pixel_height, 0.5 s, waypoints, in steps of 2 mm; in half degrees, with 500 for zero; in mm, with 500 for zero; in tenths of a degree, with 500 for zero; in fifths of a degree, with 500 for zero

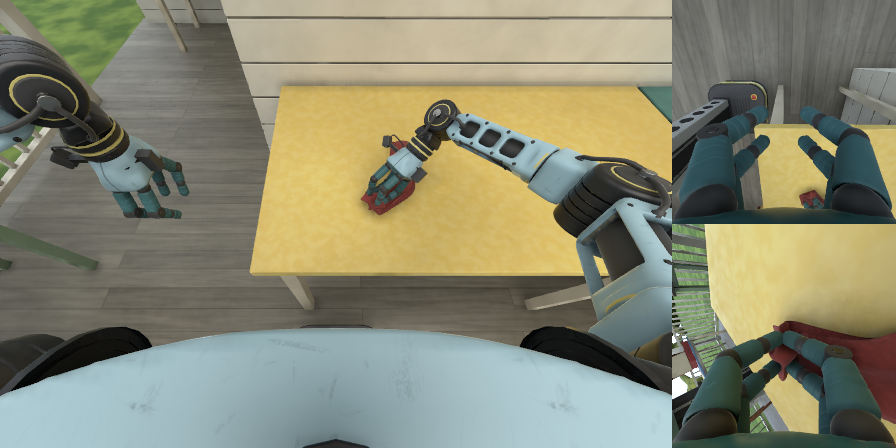R 104 511 351, -58 72 -38, 60 69 40, 0, tips 19 -8 129, 19 6 129, -19 9 129, -19 -10 130. L -307 372 244, 0 100 0, 0 0 100, 32, tips 18 25 131, 19 -24 131, -19 -24 131, -19 24 131. Base. Head 0 62. Camera 1343, 0 88 47, 100 0 0

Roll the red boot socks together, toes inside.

R374195419503500496532t500484501i500520502m500515502r500486501 L168200485500500500501t500499500i500500500m500500500r500500501 B500500500
